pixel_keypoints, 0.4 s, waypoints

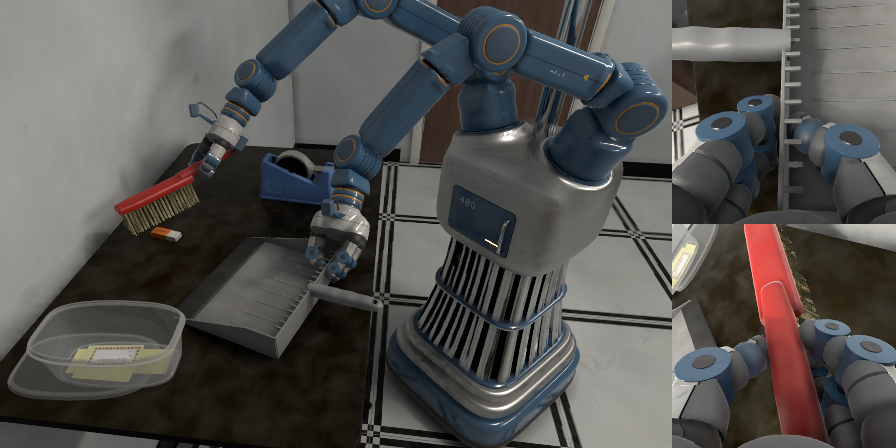R -279 -120 1008, -48 87 -11, -42 -12 90, 10, tips 0 -17 114, 15 18 117, -15 12 116. L -12 79 862, -25 94 -22, -93 -17 33, 0, tips 0 11 114, 15 -8 119, -15 -8 118. Camera 1359, 0 -82 -57

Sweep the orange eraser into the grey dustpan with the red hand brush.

R407356469370423490372422483t500517488i498476482m500498499 L509474504t500482485i499515490m500519486
